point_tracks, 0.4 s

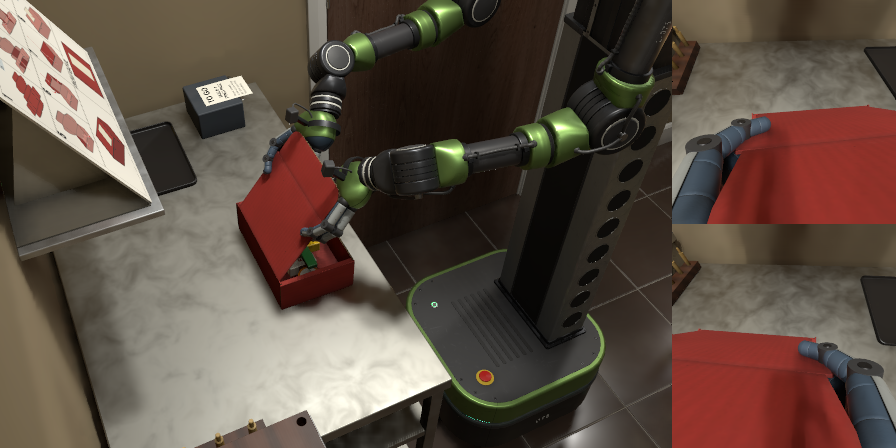R -108 -93 1432, -62 76 21, -57 -62 53, 26, tips 0 -20 145, 12 23 147, -12 24 146. L -49 -1 1348, -71 61 34, -27 -69 67, 23, tips 0 17 144, 12 -22 146, -12 -23 146. Base. Camera 2013, 0 -68 -74
0: (317.2, 126.0, 1.407)
1: (285.3, 182.0, 1.420)
2: (272.4, 167.8, 1.445)
3: (0.000, -0.020, 0.145)
4: (0.012, 0.023, 0.147)
5: (-0.012, 0.024, 0.146)
10: (355.8, 180.6, 1.306)
11: (305.1, 214.5, 1.362)
12: (310.8, 230.8, 1.333)
13: (0.000, 0.017, 0.144)
14: (0.012, -0.022, 0.146)
15: (-0.012, -0.023, 0.146)
base: (0.000, 0.000, 0.000)

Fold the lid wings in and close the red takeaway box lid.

0: (315.6, 124.1, 1.411)
1: (286.4, 183.0, 1.419)
2: (268.0, 162.7, 1.454)
3: (0.000, -0.031, 0.146)
4: (0.012, 0.033, 0.147)
5: (-0.012, 0.032, 0.146)
10: (357.2, 183.3, 1.303)
11: (304.5, 212.6, 1.366)
12: (313.7, 238.5, 1.320)
13: (0.000, 0.032, 0.145)
14: (0.012, -0.032, 0.146)
15: (-0.012, -0.032, 0.147)
